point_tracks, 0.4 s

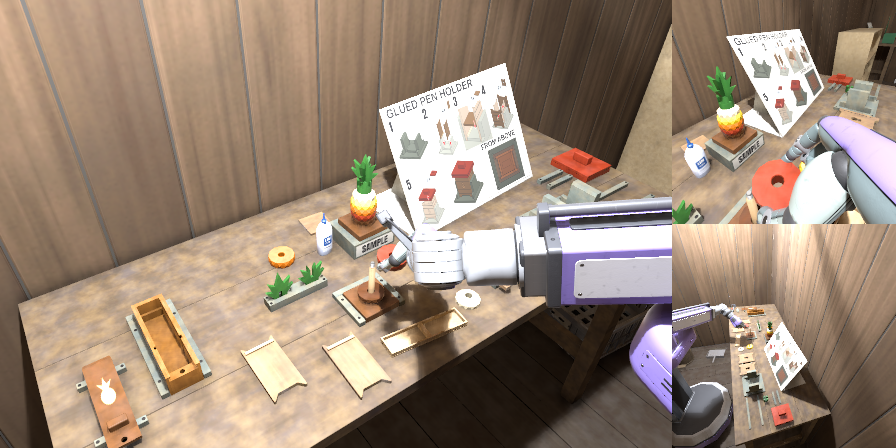R 105 55 923, -47 36 80, 64 -48 59, 27, tips 15 13 122, 16 77 123, 7 33 70, -8 29 64, -17 31 56. Base. Camera 756, -1 -79 -62
0: (436.9, 230.3, 0.827)
1: (386.5, 261.3, 0.909)
2: (401.9, 247.4, 0.937)
3: (0.015, 0.013, 0.122)
4: (0.016, 0.077, 0.123)
5: (0.007, 0.033, 0.070)
6: (-0.008, 0.029, 0.064)
7: (-0.017, 0.031, 0.056)
base: (0.000, 0.000, 0.000)

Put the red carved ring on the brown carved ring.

0: (437.5, 233.3, 0.824)
1: (389.7, 262.5, 0.911)
2: (400.0, 253.2, 0.930)
3: (0.016, 0.036, 0.117)
4: (0.018, 0.053, 0.119)
6: (-0.009, 0.029, 0.063)
7: (-0.017, 0.031, 0.058)
